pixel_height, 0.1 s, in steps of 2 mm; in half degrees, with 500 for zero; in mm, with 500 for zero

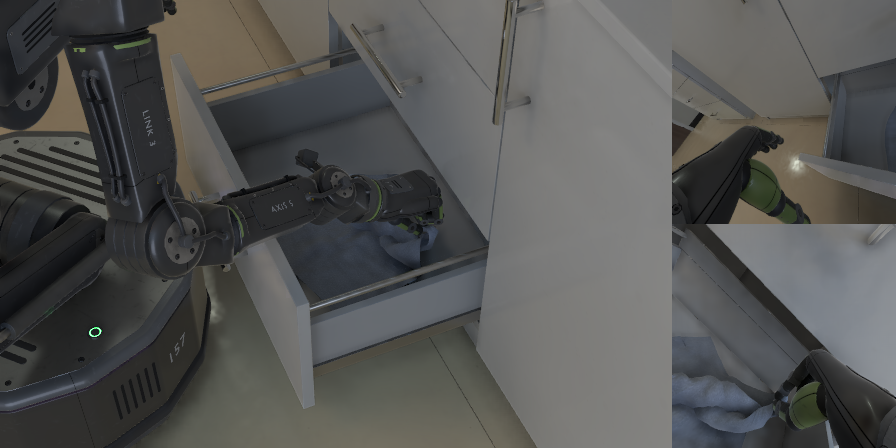R 108 1206 1122, 33 94 11, 79 -34 51, 0, tips 14 34 124, 18 47 124, 7 45 63, -10 43 56, -22 42 51. L -298 1026 1359, 0 100 0, -41 0 -91, 96, tips 15 12 123, 21 -106 124, 4 -106 125, -13 -107 122, -28 -104 102. Camera 1420, -1 73 68, 100 2 0

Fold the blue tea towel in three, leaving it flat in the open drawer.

R439233098499504494500t502517494i502483492m500500500r500500500l500500500 L148028197500500500500
